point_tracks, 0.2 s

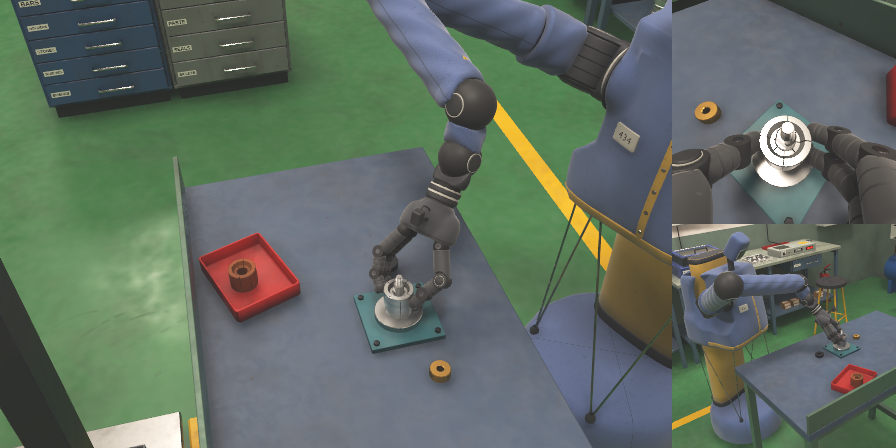R 119 122 1301, -39 91 13, -77 -40 50, 46, tips 0 -35 176, 15 34 178, -15 34 178. Base. Camera 1886, -5 -75 -66
0: (426.5, 229.8, 1.286)
1: (415.0, 297.8, 1.285)
2: (385.5, 281.8, 1.318)
3: (0.000, -0.035, 0.176)
4: (0.015, 0.034, 0.178)
5: (-0.015, 0.034, 0.178)
base: (0.000, 0.000, 0.000)

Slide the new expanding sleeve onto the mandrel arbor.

0: (426.4, 229.8, 1.286)
1: (409.1, 294.6, 1.292)
2: (391.2, 284.9, 1.312)
3: (0.000, -0.026, 0.174)
4: (0.015, 0.027, 0.176)
5: (-0.015, 0.027, 0.176)
